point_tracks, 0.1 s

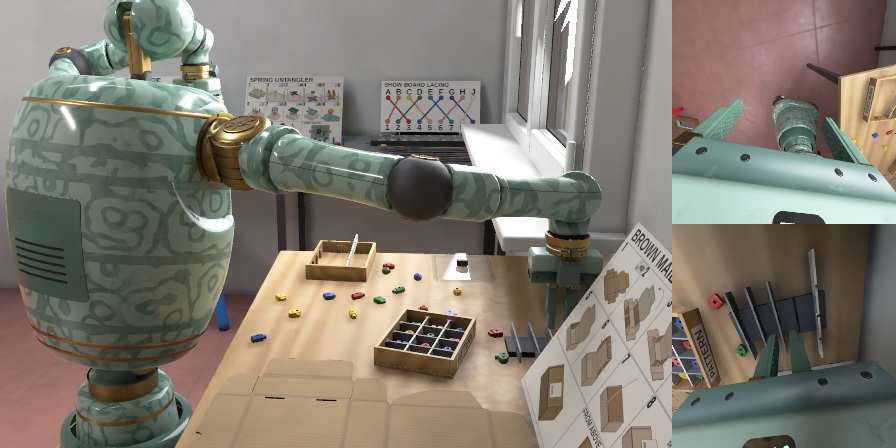R 371 161 1228, -1 96 28, 99 4 -10, 16. L -326 -225 1765, 1 96 29, 85 14 -51, 110. Base. Camera 574, -1 -96 -29
0: (565.0, 251.2, 1.195)
1: (547.0, 319.3, 1.230)
2: (569.3, 320.4, 1.226)
10: (195.0, 77.7, 1.731)
11: (219.3, 130.8, 1.732)
12: (178.1, 126.6, 1.798)
base: (0.000, 0.000, 0.000)

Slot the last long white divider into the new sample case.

0: (591.4, 253.7, 1.189)
1: (573.7, 322.0, 1.225)
2: (596.2, 322.8, 1.221)
10: (195.0, 77.8, 1.731)
11: (219.3, 130.9, 1.733)
12: (178.1, 126.6, 1.799)
